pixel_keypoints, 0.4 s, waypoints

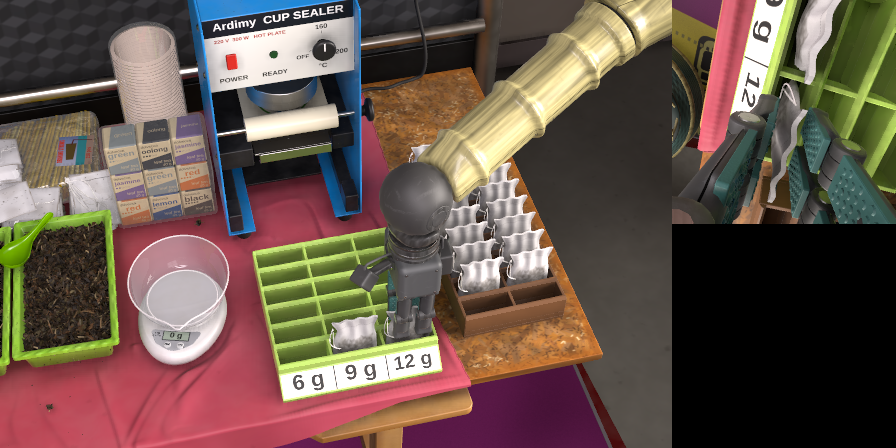R 98 122 1494, 2 66 75, -21 -73 65, 20. Base. Camera 1274, -2 -67 -74

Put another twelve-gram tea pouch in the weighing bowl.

R578520482 B500500500
